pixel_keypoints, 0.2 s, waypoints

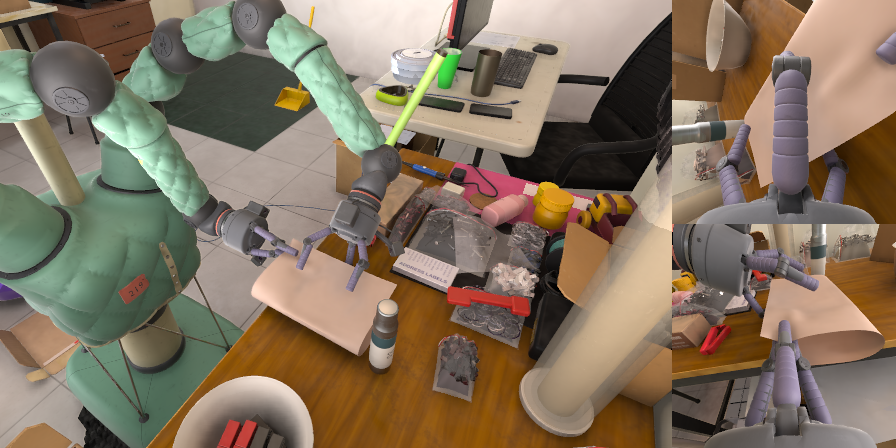R -82 58 753, 86 36 -37, -47 23 -85, 3. L -14 104 690, -41 89 -20, -62 -11 77, 100. Camera 582, 0 -76 -65

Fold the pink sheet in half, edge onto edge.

R409510501459542498454545505 L518497502471576505514600499
